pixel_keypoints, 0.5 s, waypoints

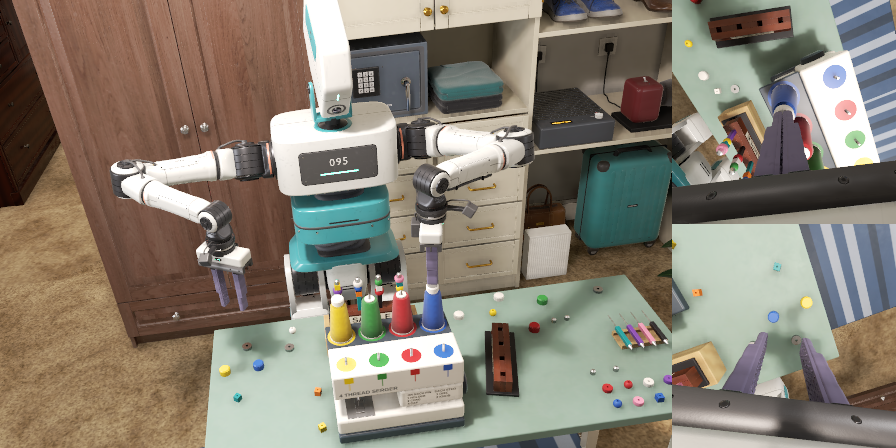R -259 200 1666, 9 84 53, -91 -15 39, 44. L 224 125 1521, 9 84 54, -16 54 -82, 0. Base. Camera 1270, -9 -84 -54

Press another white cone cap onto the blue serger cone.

L594520503595589501595578505
